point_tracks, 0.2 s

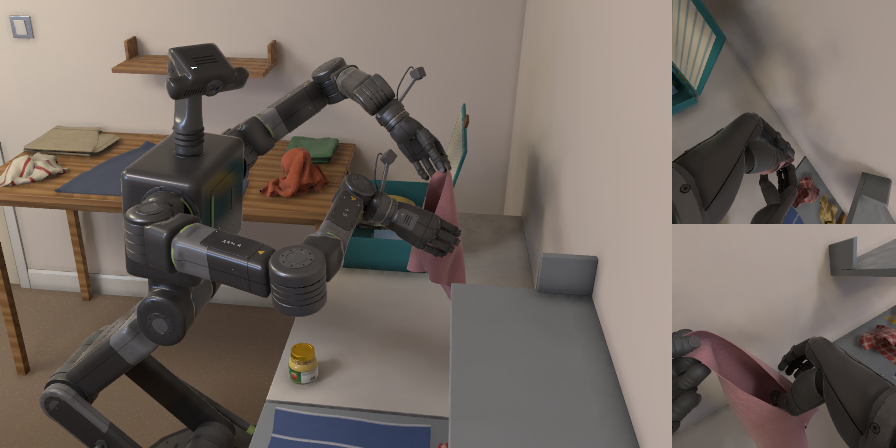R 233 16 1531, 63 27 72, 65 33 -69, 32, tips 15 23 124, 21 70 125, 4 70 125, -13 71 121, -28 73 109. L 226 -121 1525, 34 70 -63, -62 -34 -71, 0, tips 13 -48 124, 22 -51 126, 4 -52 128, -12 -47 122, -27 -49 109. Base. Camera 951, 0 -90 -44
0: (413.4, 214.7, 1.444)
1: (435.8, 226.5, 1.549)
2: (454.3, 234.7, 1.513)
3: (0.015, 0.023, 0.124)
4: (0.021, 0.070, 0.125)
5: (0.004, 0.070, 0.125)
6: (-0.013, 0.071, 0.121)
7: (-0.028, 0.073, 0.109)
10: (418.2, 130.8, 1.601)
11: (439.5, 164.0, 1.518)
12: (444.3, 167.7, 1.532)
13: (0.013, -0.048, 0.124)
14: (0.022, -0.051, 0.126)
15: (0.004, -0.052, 0.128)
16: (-0.012, -0.047, 0.122)
17: (-0.027, -0.049, 0.109)
base: (0.000, 0.000, 0.000)

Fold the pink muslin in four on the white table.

0: (412.0, 223.5, 1.449)
1: (434.6, 233.7, 1.554)
2: (453.0, 242.0, 1.519)
10: (418.1, 130.8, 1.601)
11: (439.5, 164.0, 1.518)
12: (444.3, 167.7, 1.532)
13: (0.020, -0.087, 0.101)
14: (0.018, -0.027, 0.114)
15: (0.006, -0.035, 0.119)
17: (-0.027, -0.050, 0.109)
